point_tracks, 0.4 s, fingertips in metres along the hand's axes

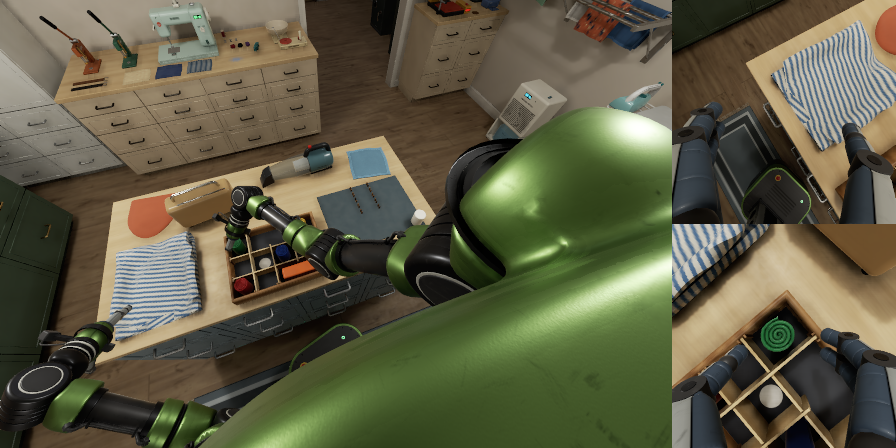R -383 51 906, -38 34 86, 27 -85 45, 80, tips 0 -49 145, 12 48 147, -12 48 146. L -602 299 620, -48 29 82, 29 -84 47, 126, tips 0 75 145, 12 -74 147, -12 -74 147. Base. Head -34 60. Camera 933, 0 -49 -87
0: (235.9, 226.1, 0.803)
1: (229.1, 248.0, 0.883)
2: (241.1, 225.2, 0.929)
3 thumb: (0.000, -0.049, 0.145)
4 index: (0.012, 0.048, 0.147)
5 middle: (-0.012, 0.048, 0.146)
10: (89.2, 342.1, 0.522)
11: (125.7, 308.6, 0.655)
12: (84.6, 367.6, 0.586)
13 thumb: (0.000, 0.075, 0.145)
14 index: (0.012, -0.074, 0.147)
15 middle: (-0.012, -0.074, 0.147)
base: (0.000, 0.000, 0.000)
head: (-0.595, 1.051)

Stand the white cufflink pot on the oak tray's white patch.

0: (265.9, 220.0, 0.788)
1: (255.0, 239.9, 0.875)
2: (271.1, 218.4, 0.918)
3 thumb: (0.000, -0.051, 0.145)
4 index: (0.012, 0.050, 0.147)
5 middle: (-0.012, 0.049, 0.146)
10: (89.5, 341.9, 0.521)
11: (126.0, 308.4, 0.654)
12: (84.8, 367.5, 0.586)
head: (-0.593, 1.051)
